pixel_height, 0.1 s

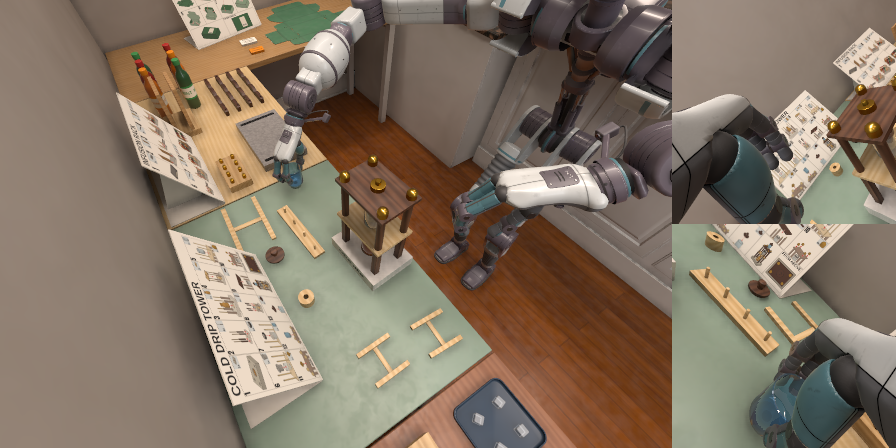R -181 798 784, 0 100 0, -56 0 -83, 47, tips 21 21 153, 34 88 154, 9 89 155. L 237 468 319, -34 94 -1, 94 34 1, 47, tips 21 -25 153, 33 -92 155, 9 -92 154. Base. Camera 861, -3 82 58, 100 4 0

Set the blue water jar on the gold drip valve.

R292172063500500500485t502520497i499490498m500490497 L480225393500500500501t500500500i500500500 B500500500
